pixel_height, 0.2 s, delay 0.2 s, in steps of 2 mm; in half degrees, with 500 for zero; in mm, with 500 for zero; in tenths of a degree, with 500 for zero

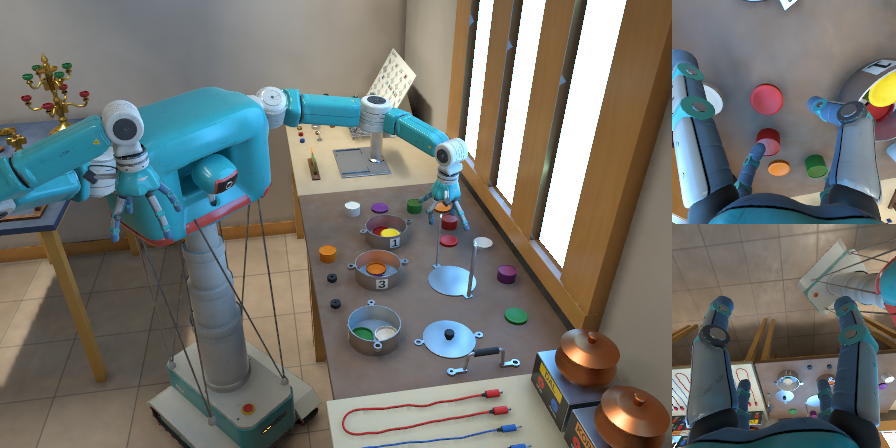R -400 599 963, 0 100 0, 67 0 74, 126, tips 0 -73 123, 72 0 123, 0 72 123, -72 0 123. L 291 888 1416, -4 100 4, -80 -1 -60, 69, tips 0 41 123, 96 0 108, 0 -41 123, -92 0 112. Base. Camera 1761, -1 54 84, 100 3 0

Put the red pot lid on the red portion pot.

R147220581 L448227416495491496501t500500500i500500500m500499500r495500496 B500500500
